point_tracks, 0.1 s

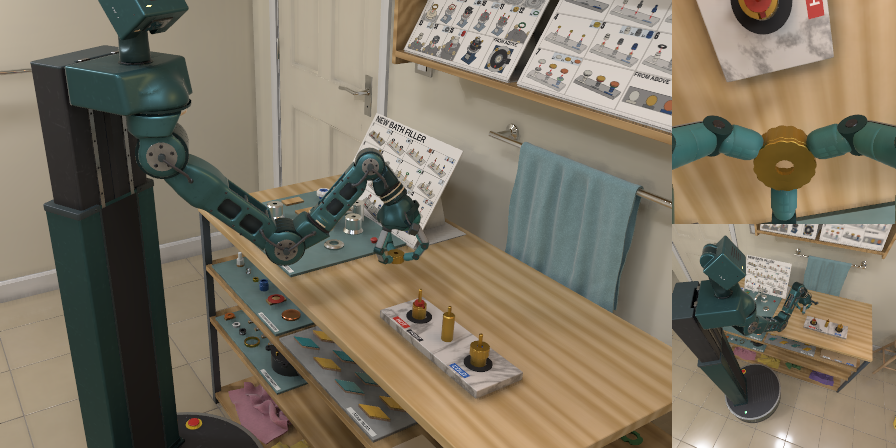R 141 83 1657, -2 90 43, -98 -11 19, 34, tips 0 -25 136, 22 13 136, -22 13 136. Base. Camera 899, 1 -91 -42
0: (397.8, 211.8, 1.606)
1: (406.4, 259.8, 1.652)
2: (383.6, 257.1, 1.662)
3: (0.000, -0.025, 0.136)
4: (0.022, 0.013, 0.136)
5: (-0.022, 0.013, 0.136)
base: (0.000, 0.000, 0.000)

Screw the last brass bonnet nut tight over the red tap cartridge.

0: (412.7, 220.6, 1.559)
1: (417.9, 269.6, 1.606)
2: (400.8, 267.1, 1.615)
3: (0.000, -0.013, 0.129)
4: (0.007, 0.003, 0.126)
5: (-0.006, 0.001, 0.125)
